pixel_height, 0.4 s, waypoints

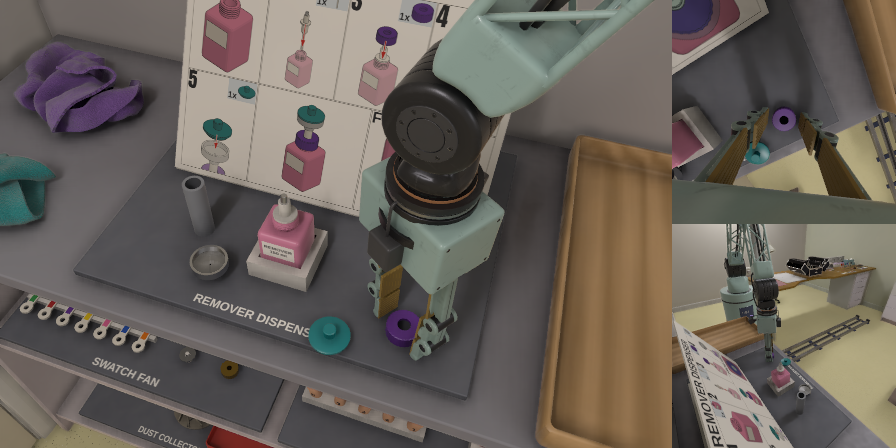R 94 625 370, 0 100 0, 57 0 -82, 61. Camera 668, 1 76 65, 100 -1 0

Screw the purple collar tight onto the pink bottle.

R404319044500500500478
